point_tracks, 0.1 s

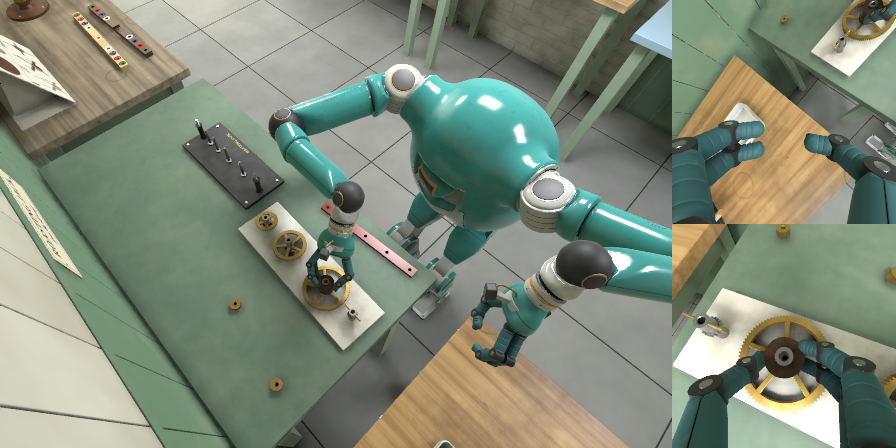R -24 144 967, -22 87 44, -92 -34 21, 31, tips 0 -25 145, 12 23 146, -12 24 146. L 258 213 714, -46 66 60, 12 -62 77, 38, tips 0 28 130, 12 -27 130, -12 -27 130. Base. Camera 956, 0 -51 -86
0: (336.1, 239.9, 0.914)
1: (335.0, 284.7, 0.962)
2: (316.2, 277.1, 0.973)
3: (0.000, -0.025, 0.145)
4: (0.012, 0.023, 0.146)
5: (-0.012, 0.024, 0.146)
10: (524.5, 304.3, 0.643)
11: (472.9, 325.9, 0.737)
12: (477.9, 352.7, 0.692)
13: (0.000, 0.028, 0.130)
14: (0.012, -0.027, 0.130)
15: (-0.012, -0.027, 0.130)
base: (0.000, 0.000, 0.000)

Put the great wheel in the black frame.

0: (336.1, 233.0, 0.886)
1: (332.0, 278.4, 0.935)
2: (318.4, 272.8, 0.943)
3: (0.000, -0.012, 0.141)
4: (0.012, 0.013, 0.144)
5: (-0.012, 0.013, 0.143)
10: (524.7, 304.2, 0.643)
11: (473.0, 325.8, 0.737)
12: (478.1, 352.7, 0.692)
13: (0.000, 0.028, 0.129)
14: (0.012, -0.026, 0.130)
15: (-0.012, -0.026, 0.130)
